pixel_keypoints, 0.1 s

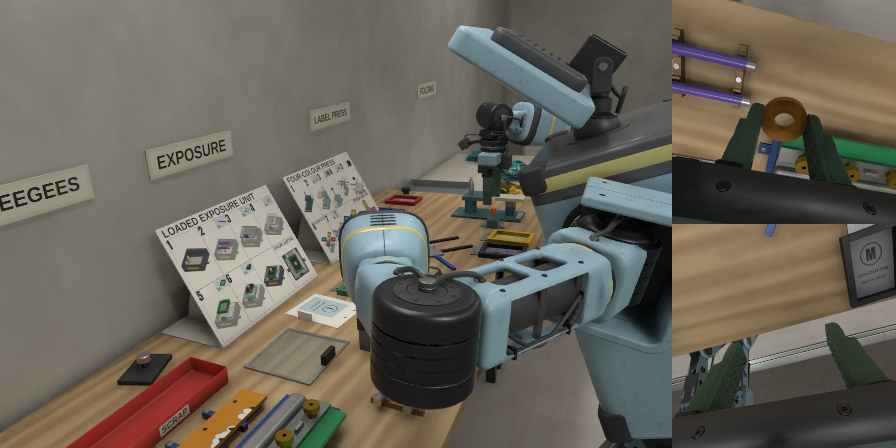R 410 -73 1384, 6 95 31, 51 -30 80, 72. L 83 212 834, 7 95 30, -47 30 -83, 36. Base. Camera 609, -6 -95 -31

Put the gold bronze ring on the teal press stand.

R655390500649464500658451500 L551568558548677563559657550 B500500500
